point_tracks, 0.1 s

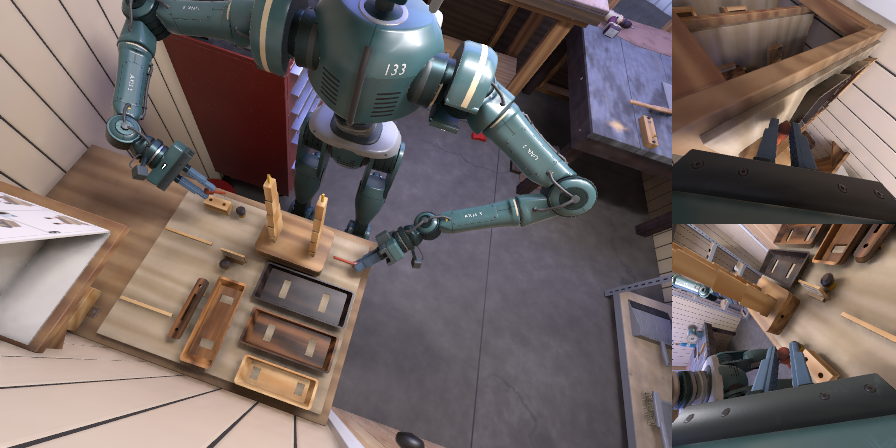R -326 -85 767, 68 56 47, -70 69 20, 17. L 64 112 830, -83 51 22, -10 25 -96, 16. Base. Camera 828, 12 -42 -90
0: (160.5, 158.1, 0.710)
1: (210.4, 184.2, 0.763)
2: (201.5, 194.5, 0.771)
10: (397.0, 242.2, 0.804)
11: (358.4, 266.6, 0.813)
12: (358.7, 261.5, 0.848)
base: (0.000, 0.000, 0.000)

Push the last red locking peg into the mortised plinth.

0: (162.9, 159.9, 0.714)
1: (209.5, 189.4, 0.765)
2: (204.7, 194.4, 0.772)
10: (397.0, 242.1, 0.804)
11: (358.5, 265.5, 0.821)
12: (358.6, 262.7, 0.840)
